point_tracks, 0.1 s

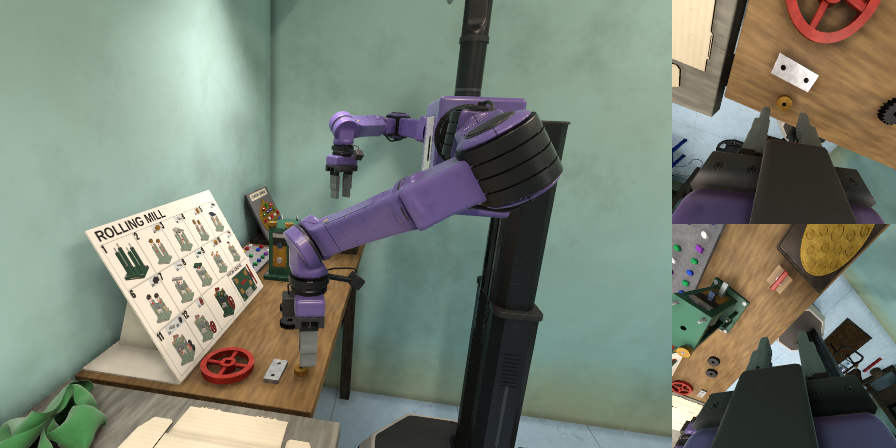R 14 -96 1236, -4 97 25, 74 -14 66, 40. L -53 233 703, -4 97 25, -13 -26 96, 39. Base. Camera 452, 4 -97 -25
0: (341.2, 155.1, 1.206)
1: (332.5, 193.8, 1.216)
2: (346.0, 192.2, 1.255)
10: (307.6, 289.8, 0.673)
11: (305.3, 341.5, 0.732)
12: (307.1, 360.2, 0.675)
base: (0.000, 0.000, 0.000)

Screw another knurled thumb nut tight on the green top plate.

0: (341.2, 155.1, 1.206)
1: (332.5, 193.8, 1.216)
2: (346.0, 192.2, 1.256)
10: (306.6, 290.9, 0.673)
11: (304.4, 342.5, 0.732)
12: (306.0, 361.2, 0.675)
